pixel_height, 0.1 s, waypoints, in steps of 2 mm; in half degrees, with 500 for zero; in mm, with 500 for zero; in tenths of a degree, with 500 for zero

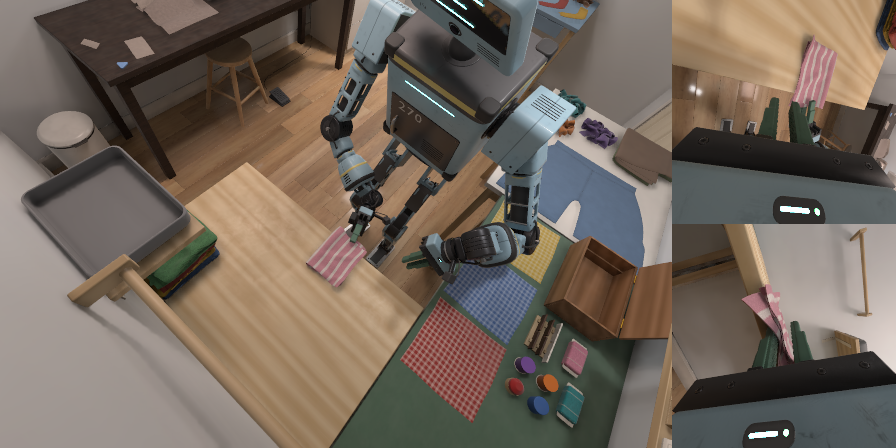R 189 941 440, -39 -12 -91, 4 -99 12, 20. L 332 817 325, -59 81 4, -67 -52 53, 16. Base. Camera 1709, 12 87 47, 99 -14 0

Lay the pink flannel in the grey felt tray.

R351241383500500500491 L408261446501500501500 B500499500
